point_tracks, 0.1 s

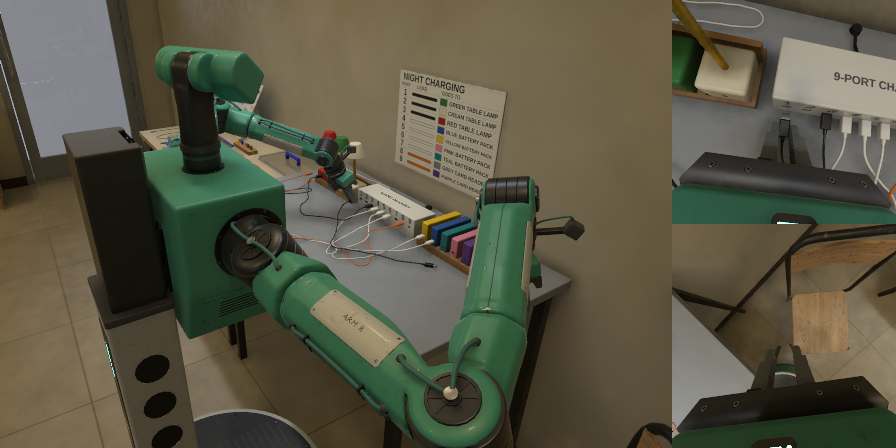R 320 143 845, 25 87 43, -2 45 -89, 25. L 54 -89 1670, 41 66 63, 54 38 -75, 15. Base. Camera 723, 1 -89 -45
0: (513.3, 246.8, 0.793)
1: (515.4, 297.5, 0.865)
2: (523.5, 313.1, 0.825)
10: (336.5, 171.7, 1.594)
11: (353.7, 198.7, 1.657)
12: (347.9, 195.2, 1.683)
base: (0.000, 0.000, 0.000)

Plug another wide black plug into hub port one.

0: (513.2, 246.7, 0.793)
1: (515.2, 297.4, 0.865)
2: (523.3, 313.0, 0.825)
10: (338.9, 171.4, 1.600)
11: (354.7, 197.5, 1.669)
12: (351.4, 195.6, 1.684)
